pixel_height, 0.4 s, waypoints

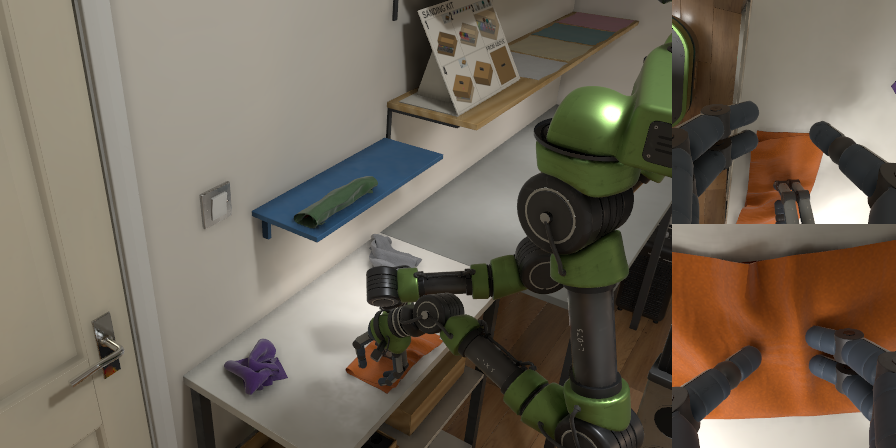R 157 1076 1265, 0 100 0, -60 0 -80, 32, tips 0 -25 144, 12 24 146, -12 25 146. L 93 960 1060, -22 97 13, -84 -26 49, 36, tips 0 27 145, 12 -26 147, -12 -26 146. Camera 1093, 1 50 87, 100 -1 0

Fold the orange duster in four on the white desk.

R394346018501499499519t500491501i500512501m500509501 L373368133500500500499t500500500i500499500m500499500
